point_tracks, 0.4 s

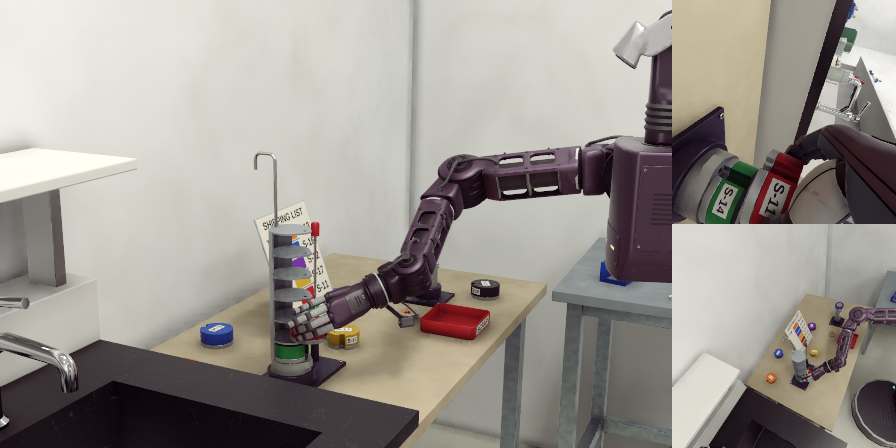R -43 184 1575, -77 36 52, -48 21 -85, 62, tips 13 5 106, 18 80 106, 4 79 105, -12 107 95, -28 89 85. Base. Camera 678, 0 -97 -24
0: (364.3, 305.2, 1.512)
1: (322.3, 319.4, 1.610)
2: (299.5, 333.5, 1.540)
3: (0.013, 0.005, 0.106)
4: (0.018, 0.080, 0.106)
5: (0.004, 0.079, 0.105)
6: (-0.012, 0.107, 0.095)
7: (-0.028, 0.089, 0.085)
base: (0.000, 0.000, 0.000)

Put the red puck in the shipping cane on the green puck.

0: (347.5, 302.4, 1.526)
1: (304.7, 317.7, 1.617)
2: (285.7, 329.1, 1.560)
3: (0.013, 0.023, 0.105)
4: (0.017, 0.069, 0.107)
5: (0.004, 0.072, 0.105)
